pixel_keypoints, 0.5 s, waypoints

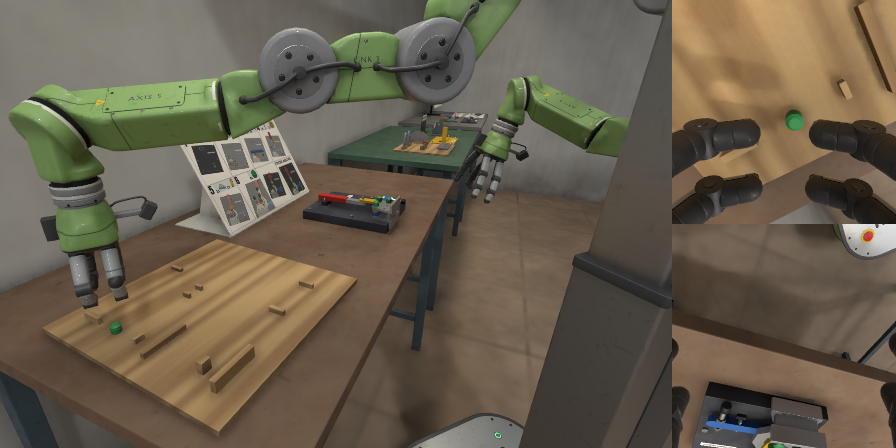R 366 -99 967, -36 86 37, -2 39 -92, 126, tips 18 -74 147, 18 74 147, -18 74 147, -18 -74 147. L -348 107 550, 0 92 39, 51 34 -79, 26, tips 19 21 131, 18 -21 131, -18 -20 130, -18 21 131. Base. Camera 391, 1 -92 -39

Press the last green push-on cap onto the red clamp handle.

R657381500 L242547497264665494263638498t500500500i500500500m500499500r500500500 B500500500
